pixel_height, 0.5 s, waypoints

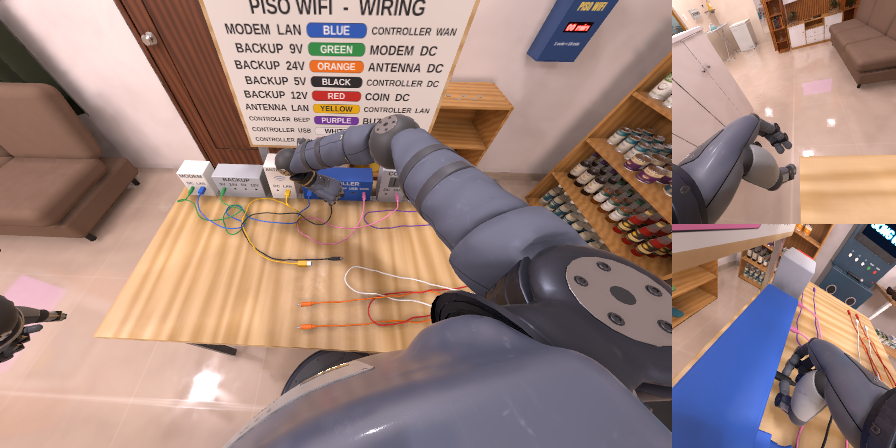R -19 585 529, 2 99 17, 99 0 -11, 0, tips 16 36 105, 18 57 108, 6 45 62, -10 43 56, -22 42 51. L -549 450 99, -12 93 34, 94 0 33, 22, tips 14 -28 124, 23 -65 125, 7 -66 125, -10 -40 66, -22 -39 59. Base. Head -26 54. Camera 624, 0 81 58, 100 0 0

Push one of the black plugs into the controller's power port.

R330199033t502504499i502493497m500500500r500500500l501499501 L044319174t500500500i500500500m500500500r500500500l500500499 B500500500
